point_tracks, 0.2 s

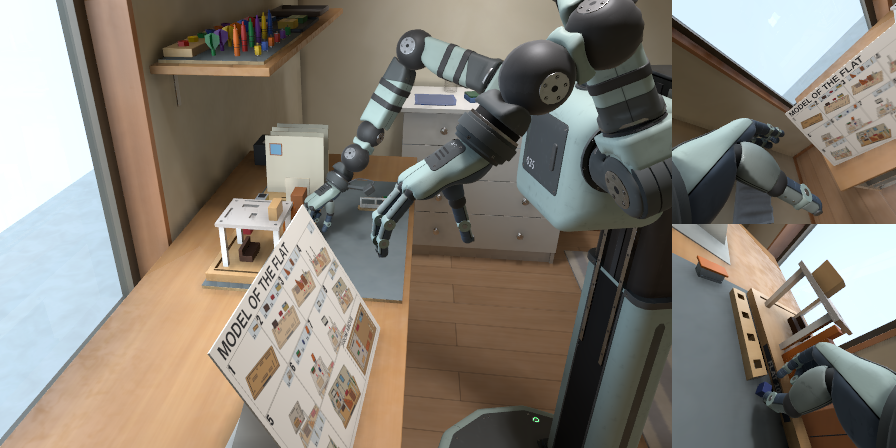R -46 13 1395, -8 91 41, -88 13 -45, 13, tips 13 21 104, 13 57 105, 5 37 62, -8 34 56. L 98 15 619, 1 89 46, 99 -6 8, 81, tips 13 10 103, 18 -89 104, 3 -89 105, -11 -90 102. Base. Camera 1458, -1 -89 -46
0: (320.0, 183.4, 1.346)
1: (322.7, 227.3, 1.403)
2: (310.9, 229.0, 1.388)
3: (0.013, 0.021, 0.104)
4: (0.013, 0.057, 0.105)
5: (0.005, 0.037, 0.062)
6: (-0.008, 0.034, 0.056)
10: (429.9, 133.0, 0.564)
11: (466.9, 233.8, 0.623)
12: (378.5, 239.2, 0.615)
13: (0.013, 0.010, 0.103)
14: (0.018, -0.089, 0.104)
15: (0.003, -0.089, 0.105)
16: (-0.011, -0.090, 0.102)
base: (0.000, 0.000, 0.000)

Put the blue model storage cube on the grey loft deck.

0: (321.2, 187.3, 1.351)
1: (323.7, 230.7, 1.408)
2: (311.5, 232.2, 1.394)
5: (0.005, 0.036, 0.062)
6: (-0.008, 0.034, 0.055)
10: (430.0, 132.9, 0.564)
11: (467.0, 233.8, 0.623)
12: (378.6, 239.1, 0.615)
